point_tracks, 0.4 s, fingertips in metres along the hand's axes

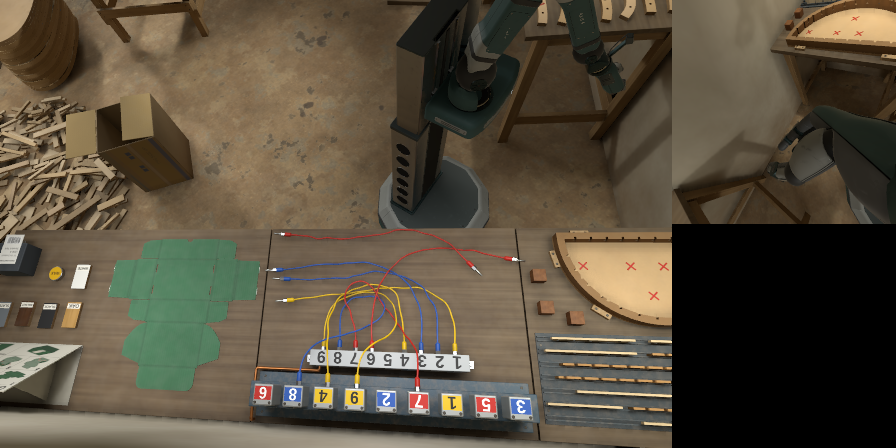R 888 -462 1312, 68 -40 61, 33 92 22, 12, tips 15 28 124, 15 66 125, 6 44 75. Base. Camera 1388, -14 -37 -92
0: (609.6, 81.9, 1.238)
1: (619.6, 69.5, 1.308)
2: (621.4, 79.6, 1.315)
3 thumb: (0.015, 0.028, 0.124)
4 index: (0.015, 0.066, 0.125)
5 middle: (0.006, 0.044, 0.075)
base: (0.000, 0.000, 0.000)

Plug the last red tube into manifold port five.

0: (609.6, 82.1, 1.238)
1: (619.6, 69.6, 1.308)
2: (621.4, 79.9, 1.315)
3 thumb: (0.015, 0.029, 0.124)
4 index: (0.015, 0.067, 0.125)
base: (-0.002, 0.000, -0.234)
